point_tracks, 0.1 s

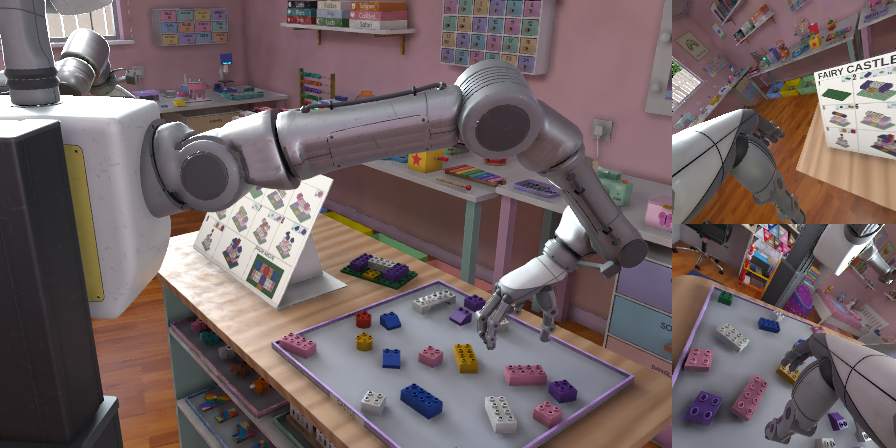R 316 198 1050, 0 93 36, -100 3 -8, 85, tips 10 1 133, 25 101 135, 7 102 135, -11 43 71. L -463 -179 1358, 0 93 36, -10 35 -93, 104, tips 9 10 133, 25 -112 135, 6 -113 135, -11 -113 131. Base. Camera 634, 0 -93 -36
0: (525.3, 274.4, 1.007)
1: (546.4, 335.7, 1.054)
2: (487.9, 338.3, 1.046)
3: (0.010, 0.001, 0.133)
4: (0.025, 0.101, 0.135)
5: (0.007, 0.102, 0.135)
6: (-0.011, 0.043, 0.071)
10: (121.8, 88.8, 1.315)
11: (116.2, 149.7, 1.300)
12: (139.4, 136.9, 1.415)
13: (0.009, 0.010, 0.133)
14: (0.025, -0.112, 0.135)
15: (0.006, -0.113, 0.135)
16: (-0.011, -0.113, 0.131)
base: (0.000, 0.000, 0.000)

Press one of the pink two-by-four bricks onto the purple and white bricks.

0: (534.0, 284.8, 0.992)
1: (555.5, 347.3, 1.037)
2: (495.1, 348.5, 1.033)
3: (0.011, 0.001, 0.133)
10: (121.8, 88.8, 1.316)
11: (116.2, 149.7, 1.301)
12: (139.4, 137.0, 1.416)
